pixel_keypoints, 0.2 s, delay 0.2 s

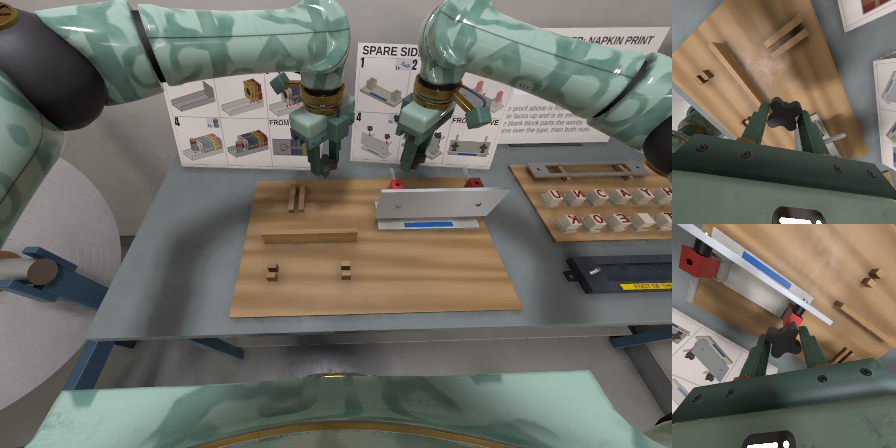R 156 -132 499, 0 57 82, -68 60 -42, 41. L -22 -123 497, -1 57 82, 69 -59 42, 41. Base. Camera 1385, 0 -57 -82

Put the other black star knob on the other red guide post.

R596314500583392496569410504 L487321499498397496479417503 B499406497
